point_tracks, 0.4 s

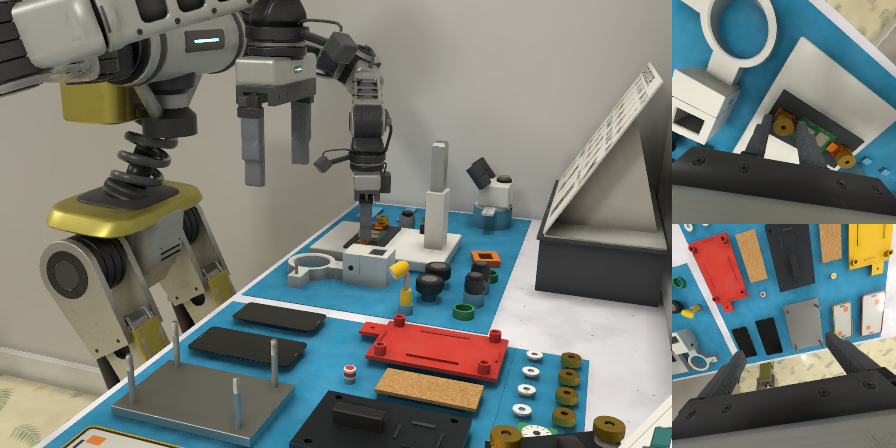R -65 -69 812, -1 96 30, -36 27 -89, 110. L 56 13 1358, -1 96 29, 1 -29 96, 34. Base. Camera 1211, 1 -96 -30
0: (276.7, 54.9, 0.777)
1: (301.0, 152.3, 0.870)
2: (252.0, 174.8, 0.754)
10: (365.7, 168.0, 1.323)
11: (364.2, 225.5, 1.383)
12: (364.9, 233.9, 1.332)
base: (0.000, 0.000, 0.000)

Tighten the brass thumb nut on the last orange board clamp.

0: (276.8, 54.7, 0.777)
1: (301.1, 152.1, 0.870)
2: (252.1, 174.6, 0.754)
10: (365.4, 168.5, 1.323)
11: (352.2, 227.6, 1.373)
12: (376.0, 232.6, 1.343)
